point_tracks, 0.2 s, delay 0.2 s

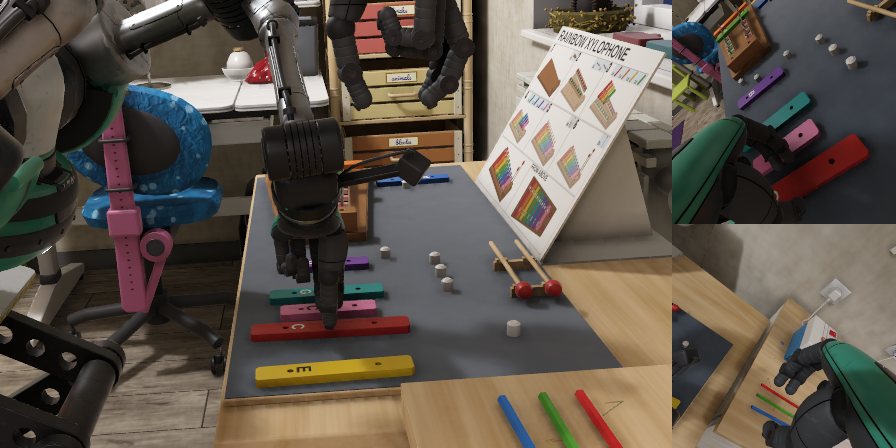R 46 -103 680, 5 95 29, 100 -6 3, 36, tips 15 21 124, 24 73 125, 6 72 125, -10 40 66, -21 39 60. L -7 88 946, 5 96 29, 3 29 -96, 36, tips 15 -21 124, 24 -72 125, 7 -72 125, -10 -40 66, -21 -39 59. Camera 403, -5 -95 -29
0: (389.5, -74.8, 0.644)
1: (358.4, 91.3, 0.679)
2: (431.0, 87.0, 0.680)
3: (0.015, 0.021, 0.124)
4: (0.024, 0.073, 0.125)
5: (0.006, 0.072, 0.125)
6: (-0.010, 0.040, 0.066)
7: (-0.021, 0.039, 0.060)
10: (321.8, 197.4, 0.912)
11: (328.6, 315.3, 0.920)
12: (327.6, 295.6, 0.973)
13: (0.015, -0.021, 0.124)
14: (0.024, -0.072, 0.125)
15: (0.007, -0.072, 0.125)
16: (-0.010, -0.040, 0.066)
17: (-0.021, -0.039, 0.059)

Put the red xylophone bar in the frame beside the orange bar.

0: (390.0, -74.7, 0.645)
1: (358.9, 91.3, 0.679)
2: (431.4, 87.1, 0.681)
3: (0.015, 0.022, 0.124)
4: (0.024, 0.072, 0.125)
7: (-0.021, 0.040, 0.060)
10: (323.7, 213.9, 0.916)
11: (330.4, 329.5, 0.928)
12: (329.6, 312.1, 0.974)
13: (0.015, -0.025, 0.124)
14: (0.024, -0.069, 0.125)
15: (0.007, -0.069, 0.125)
